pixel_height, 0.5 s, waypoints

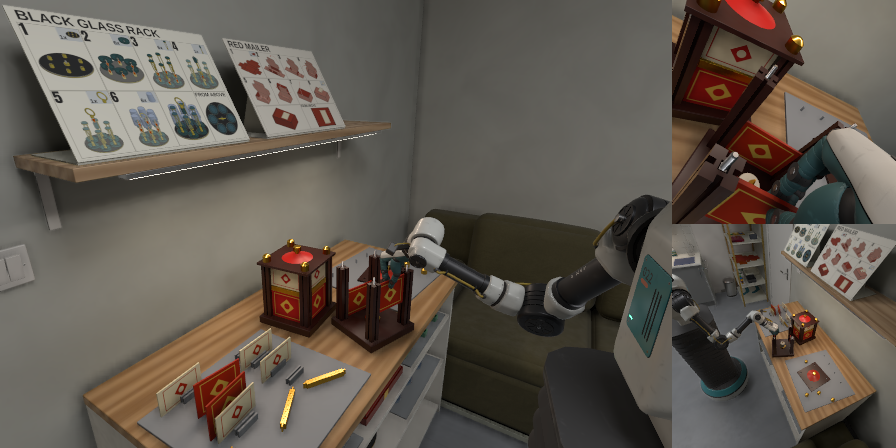R 158 528 991, -5 100 6, -53 -7 84, 0, tips 15 38 124, 23 51 126, 6 53 125, -10 43 56, -22 42 51. Base. Camera 724, 0 33 94, 100 0 0

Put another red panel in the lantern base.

R387302128500500500501t505518493i498491496m499493496r500500500l501499501 B500500500
